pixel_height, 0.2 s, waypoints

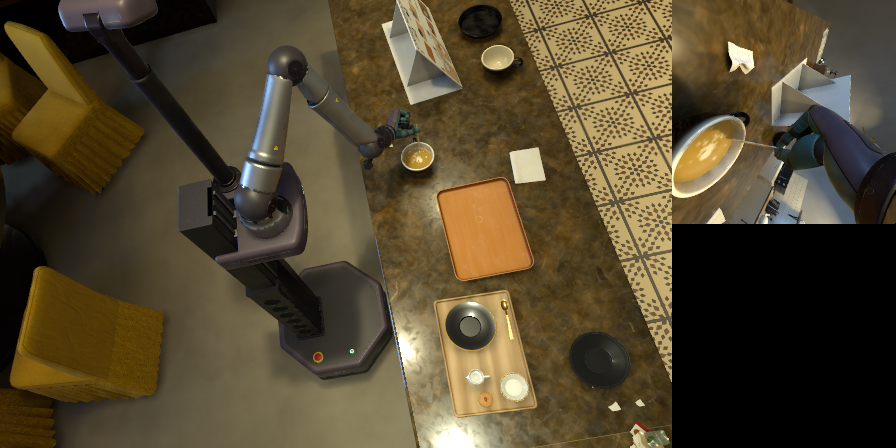R -47 1397 977, 81 56 19, -32 15 94, 0, tips 15 38 125, 17 51 125, 6 45 65, -10 41 58, -22 41 52. Base. Camera 1532, -19 89 42, 98 21 0

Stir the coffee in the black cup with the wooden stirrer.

R421137135500500500501t501508498i501494497m500500500r500499501l501499501 B500500500
